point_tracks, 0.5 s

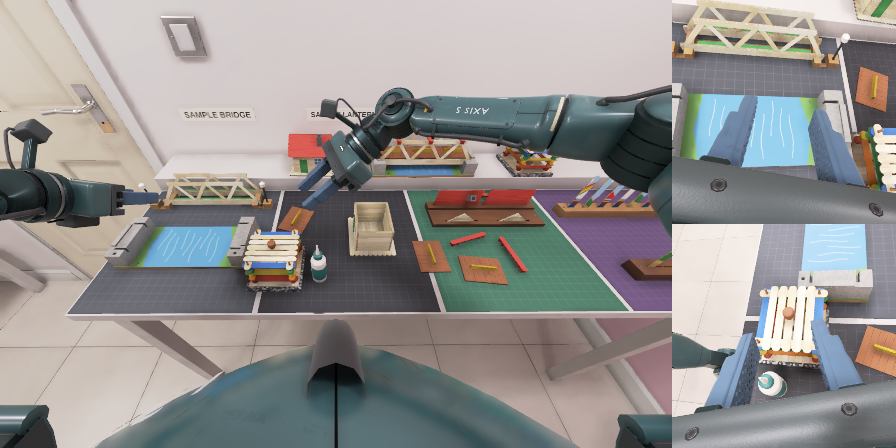R -54 -57 467, -74 58 33, -26 -70 66, 44. L -370 -52 458, 14 -11 98, 98 13 -13, 44. Base. Head 0 46. Camera 514, 0 -69 -72
0: (355.2, 150.4, 0.427)
1: (309.9, 204.2, 0.445)
2: (303.8, 183.3, 0.488)
10: (56.0, 195.0, 0.340)
11: (152.4, 197.3, 0.453)
12: (122.4, 193.3, 0.462)
base: (0.000, 0.000, 0.000)
head: (0.000, 0.803)

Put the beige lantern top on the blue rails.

done
